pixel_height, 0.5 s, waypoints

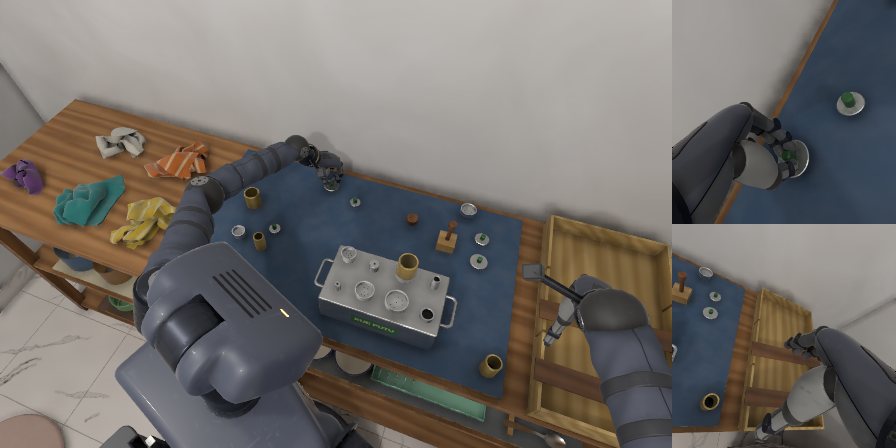R 392 670 290, 0 100 0, 65 0 76, 96, tips 15 -12 123, 21 106 124, 4 106 125, -13 107 122, -28 104 102. L -25 991 896, 0 100 0, -83 0 -56, 7, tips 15 -35 124, 24 -57 125, 6 -57 125, -10 -40 65, -21 -39 59. Base. Camera 1029, -1 81 59, 100 1 0

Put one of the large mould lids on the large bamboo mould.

R563314360 L338181095500504500493t501491498i499503499m499505498r500500495l501499496 B500500500
